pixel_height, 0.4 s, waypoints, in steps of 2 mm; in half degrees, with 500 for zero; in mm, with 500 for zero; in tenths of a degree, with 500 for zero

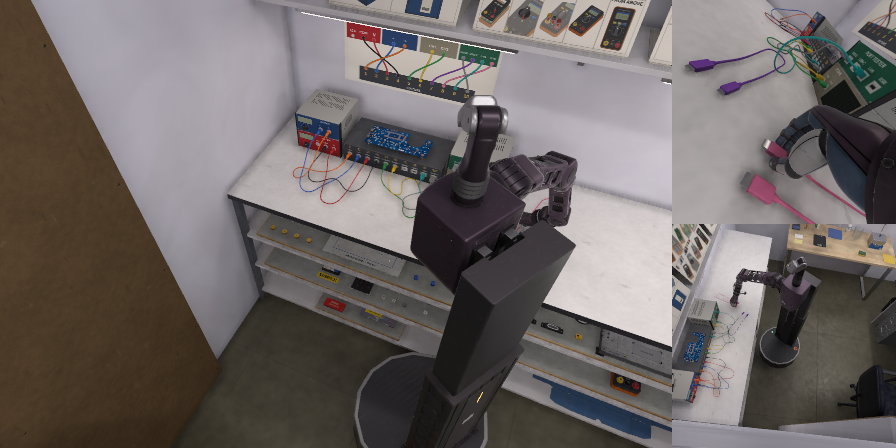R 596 1312 1067, -6 100 1, -70 -5 71, 16, tips 13 25 104, 18 53 105, 4 54 105, -10 54 102, -23 53 92. Base. Camera 2125, -2 76 65, 100 3 0

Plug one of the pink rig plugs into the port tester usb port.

R512233405500500500484t501511497i500495498m500497499r500495500l500497500 B500500500
